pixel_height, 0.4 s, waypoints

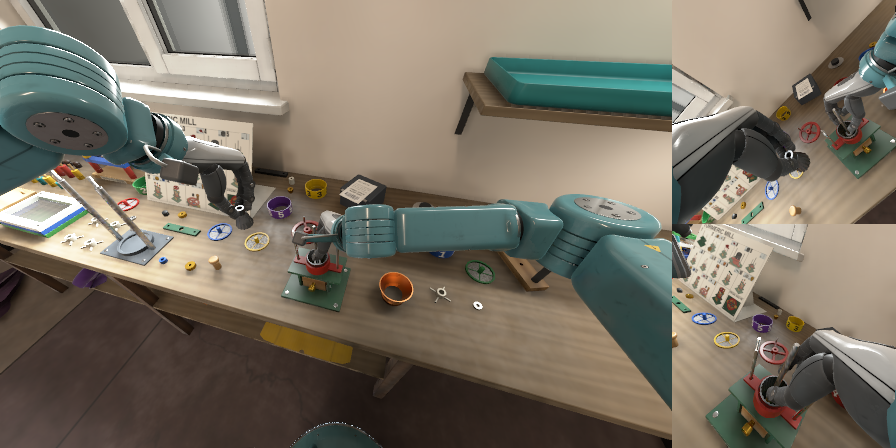R -43 395 318, -39 92 2, 1 -2 100, 12, tips 16 28 124, 15 66 126, 7 43 73. L -168 250 291, 0 100 0, -32 0 -95, 8, tips 15 -35 124, 24 -59 125, 7 -58 125. Base. Head 0 45. Camera 523, 0 71 71, 100 0 0

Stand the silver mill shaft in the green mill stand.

R315242148t500499501i500500500m500500501 L237206273500500500492t501492497i499505499m500503499 B500500500
